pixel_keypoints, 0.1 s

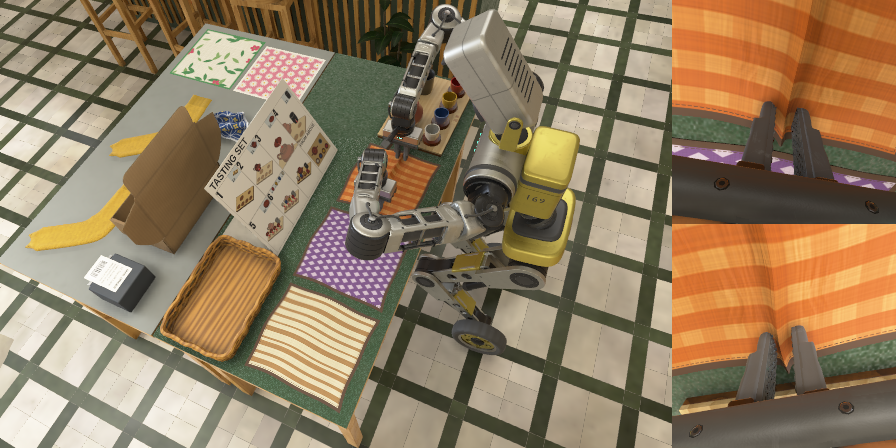R 209 -218 1487, 9 52 85, -90 -32 29, 15. L 119 -56 1399, 9 53 84, 89 33 -30, 16. Base. Camera 1186, -10 -52 -85

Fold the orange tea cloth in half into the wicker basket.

R565358502568399503560395501 L538436502543474503534470501 B500500500
